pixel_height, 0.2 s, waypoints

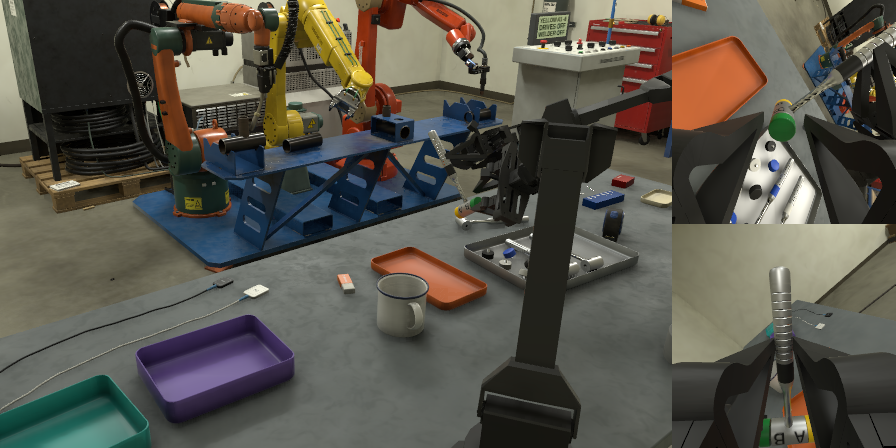R 223 356 1173, -87 10 -49, -34 59 73, 15. L 270 413 1095, -41 61 68, 22 -66 72, 37. Camera 582, 0 39 92, 100 -1 0

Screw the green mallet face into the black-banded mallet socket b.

R448157227498500500490 L478199170520469465500
